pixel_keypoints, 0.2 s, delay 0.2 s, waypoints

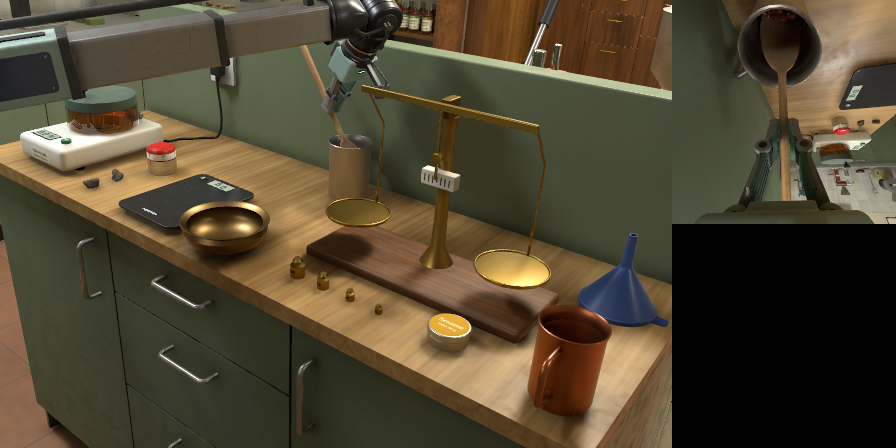R -7 -241 1382, -36 60 71, -73 29 -61, 10. Base. Camera 567, 3 -90 -43

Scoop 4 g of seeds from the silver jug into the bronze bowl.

R506239513493314505486316510 B500501500
